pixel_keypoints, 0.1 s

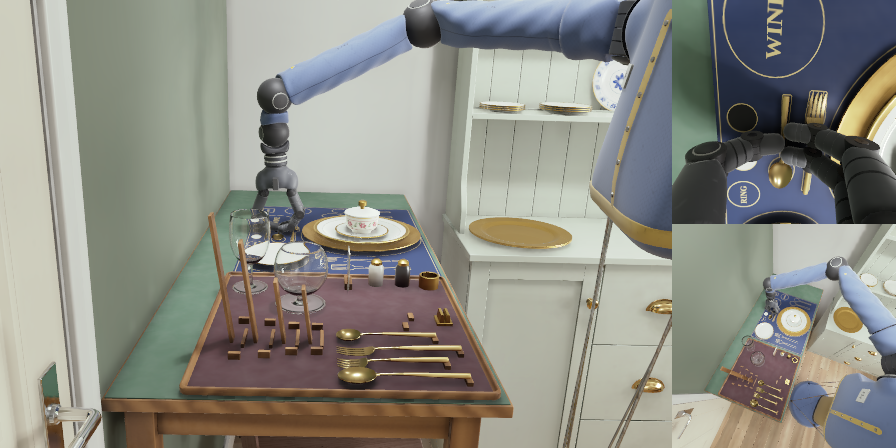R -151 17 1678, 3 96 28, 100 -3 2, 0, tips 0 -11 159, 15 9 160, -15 7 160. Base. Camera 510, 3 -96 -28

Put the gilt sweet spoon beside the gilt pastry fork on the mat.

R441442499438507499449507499t500498500i500502500m500502500 B500500500
